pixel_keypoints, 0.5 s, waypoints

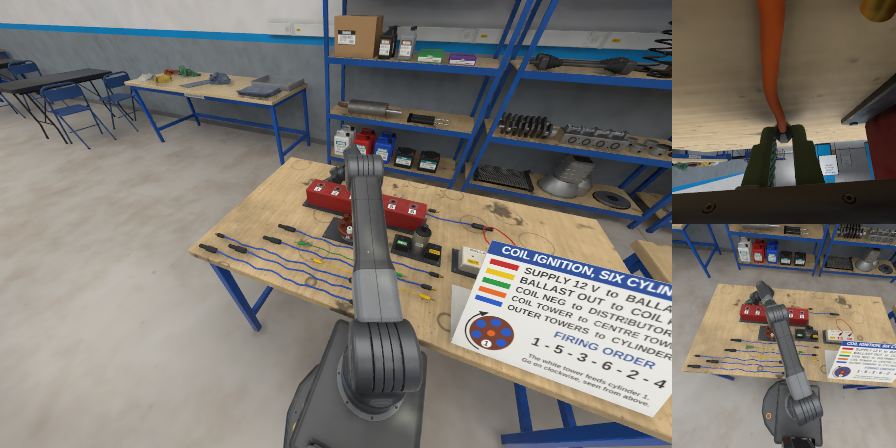R -62 -205 1120, -75 21 62, -37 65 -66, 14. Base. Head 22 44. Camera 659, 0 -71 -70

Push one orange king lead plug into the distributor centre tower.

R505398432489419437487422445 B500500500
